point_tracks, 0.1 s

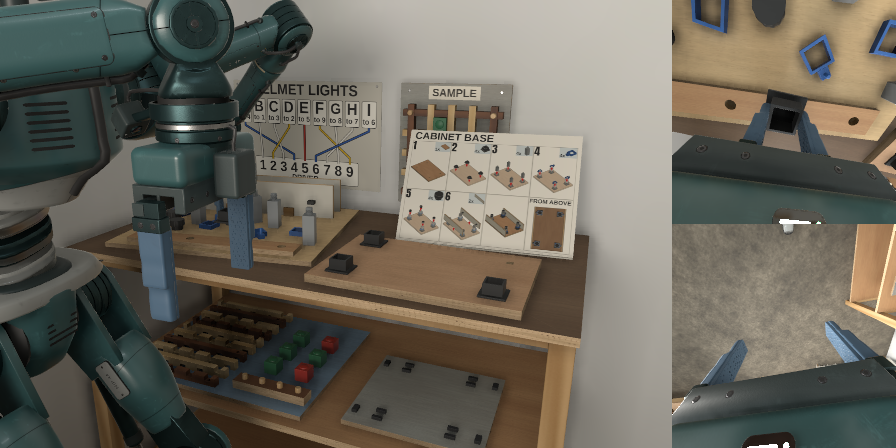R -112 47 504, 1 96 28, 36 -27 90, 110. L -260 -28 1405, 0 96 28, 94 10 -33, 38. Base. Camera 462, 0 -96 -29
0: (195.9, 139.1, 0.470)
1: (159.5, 306.0, 0.446)
2: (243.3, 253.1, 0.562)
10: (225.4, 162.7, 1.372)
11: (238.6, 212.5, 1.396)
12: (217.8, 210.4, 1.415)
base: (0.000, 0.000, 0.000)

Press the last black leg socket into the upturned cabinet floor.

0: (198.1, 140.9, 0.469)
1: (161.2, 308.1, 0.445)
2: (244.8, 254.7, 0.562)
10: (226.0, 162.8, 1.370)
11: (237.6, 212.5, 1.396)
12: (219.6, 210.6, 1.413)
base: (0.039, -0.005, -0.001)
